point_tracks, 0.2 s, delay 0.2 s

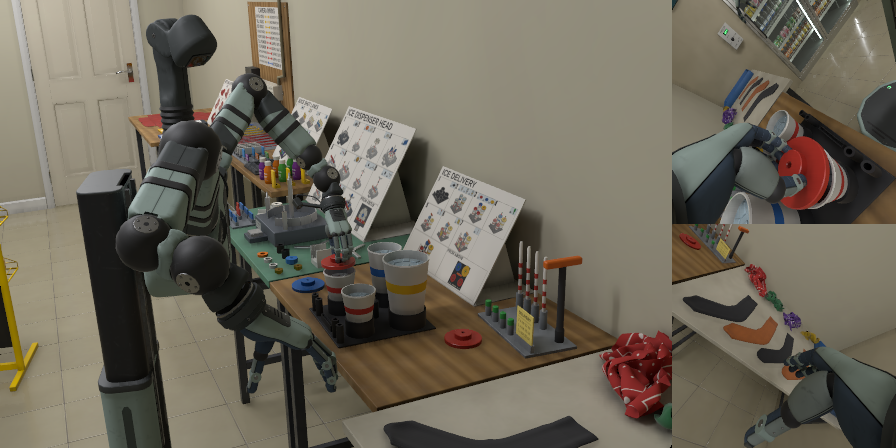R -59 204 966, 5 95 31, 99 -8 11, 81, tips 13 -10 103, 18 89 104, 3 90 105, -11 90 102. L 3 80 1878, 6 95 30, -29 -27 92, 29, tips 13 -19 104, 18 -61 105, 3 -62 105, -10 -56 102. Base. Camera 813, -5 -95 -31
0: (283.0, 295.4, 0.928)
1: (250.5, 384.9, 0.960)
2: (328.1, 376.5, 0.971)
3: (0.013, -0.010, 0.103)
4: (0.018, 0.089, 0.104)
5: (0.003, 0.090, 0.105)
6: (-0.011, 0.090, 0.102)
10: (333.4, 209.1, 1.842)
11: (333.3, 251.8, 1.901)
12: (339.1, 257.9, 1.855)
13: (0.013, -0.019, 0.104)
14: (0.018, -0.061, 0.105)
15: (0.003, -0.062, 0.105)
16: (-0.010, -0.056, 0.102)
base: (0.000, 0.000, 0.000)

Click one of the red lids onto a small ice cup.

0: (283.4, 295.2, 0.929)
1: (250.7, 384.7, 0.960)
2: (328.3, 376.4, 0.971)
10: (334.9, 220.0, 1.855)
11: (335.5, 263.3, 1.905)
12: (339.6, 267.6, 1.873)
13: (0.017, -0.048, 0.093)
14: (0.017, -0.042, 0.100)
15: (0.004, -0.051, 0.102)
